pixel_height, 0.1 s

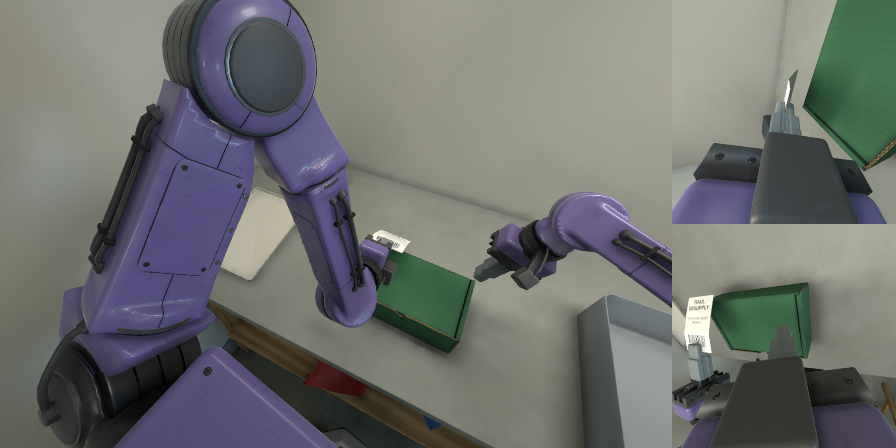R 293 505 314, -30 94 17, 83 34 -45, 0. L 105 498 378, 43 42 80, -20 91 -37, 0. Base. Head 34 49. Camera 663, 0 75 66, 100 0 0

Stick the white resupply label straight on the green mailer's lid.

R481272158 L405269155509500495499 B500500500 E499500
